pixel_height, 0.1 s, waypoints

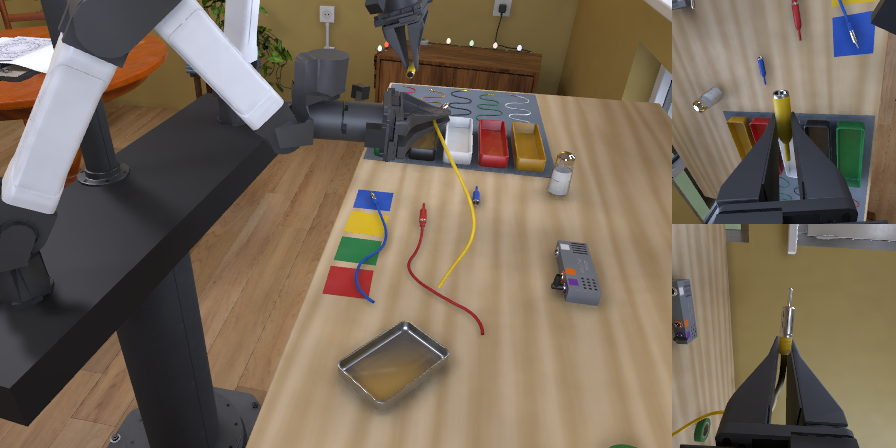R 161 309 767, 100 4 -8, 4 -100 -5, 8. L 129 280 915, 31 95 -5, -91 32 26, 12. Camera 541, 0 55 84, 100 -1 0

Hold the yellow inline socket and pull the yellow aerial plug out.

R442115232500501500492 L410064262501500500495
